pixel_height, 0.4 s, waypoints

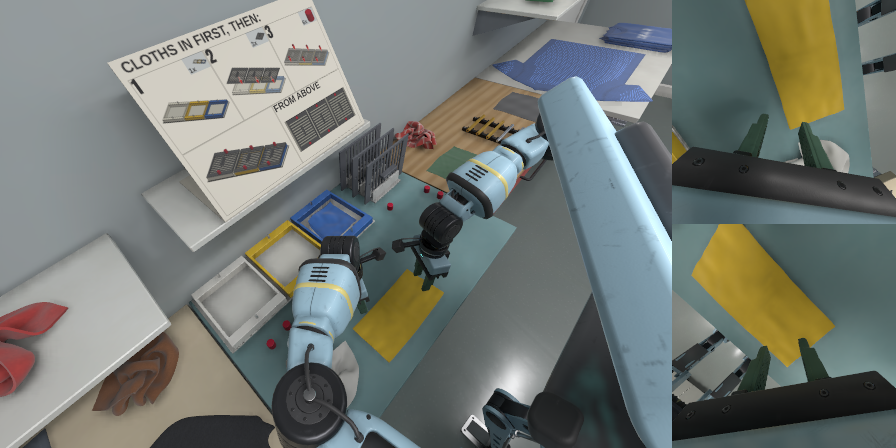R 167 732 409, -9 99 -12, -24 9 97, 40. L -3 731 353, 17 98 -7, 25 -11 -96, 43. Base. Camera 821, -7 76 65, 100 9 0

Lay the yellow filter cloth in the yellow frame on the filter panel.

R425290092506531505504 L367295092507530496500 B500500500
